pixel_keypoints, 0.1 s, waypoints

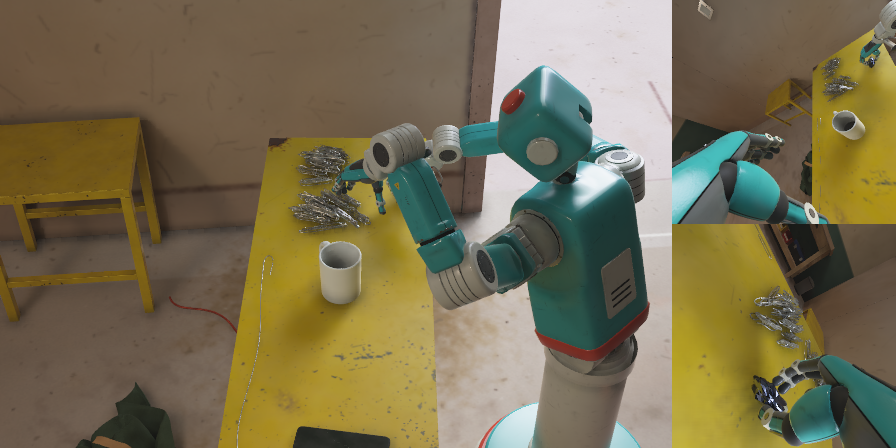R 141 -68 2086, -2 66 76, -99 -10 6, 19, tips 10 16 82, 15 45 82, 4 45 83, -6 27 40, -14 26 37. L 44 -40 1519, 3 76 65, 67 47 -57, 63, tips 10 8 81, 14 -69 82, 3 -70 83, -8 -70 80, -19 -69 68. Camera 1857, -2 -76 -65

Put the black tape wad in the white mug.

R569379490t500500500i500501500m500500500r500500501l500500500 L527366500546479500509442500
